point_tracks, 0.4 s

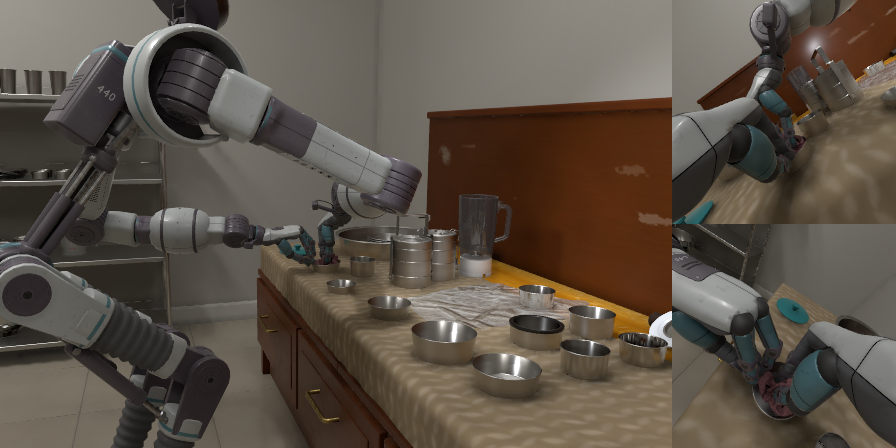R -32 109 1894, -6 99 14, -27 -16 95, 0, tips 21 39 152, 30 59 153, 6 56 152. L -87 115 1871, 60 74 30, -75 65 -11, 0, tips 19 -51 152, 32 -62 155, 6 -64 154. Base. Camera 1012, 1 -99 -16
0: (327.5, 220.1, 1.876)
1: (326.1, 257.1, 1.884)
2: (324.5, 255.8, 1.903)
3: (0.021, 0.039, 0.152)
4: (0.030, 0.059, 0.153)
5: (0.006, 0.056, 0.152)
10: (284.8, 231.1, 1.835)
11: (305.6, 260.6, 1.870)
12: (310.3, 256.5, 1.872)
13: (0.019, -0.051, 0.152)
14: (0.032, -0.062, 0.155)
15: (0.006, -0.064, 0.154)
base: (0.000, 0.000, 0.000)

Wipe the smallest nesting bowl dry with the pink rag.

0: (333.2, 196.7, 1.850)
1: (331.1, 233.8, 1.871)
2: (329.5, 232.0, 1.889)
3: (0.024, 0.064, 0.143)
4: (0.028, 0.042, 0.146)
5: (0.007, 0.052, 0.150)
10: (285.1, 230.1, 1.835)
11: (305.7, 259.8, 1.869)
12: (310.4, 255.8, 1.872)
13: (0.020, -0.052, 0.152)
14: (0.031, -0.060, 0.154)
15: (0.005, -0.061, 0.154)
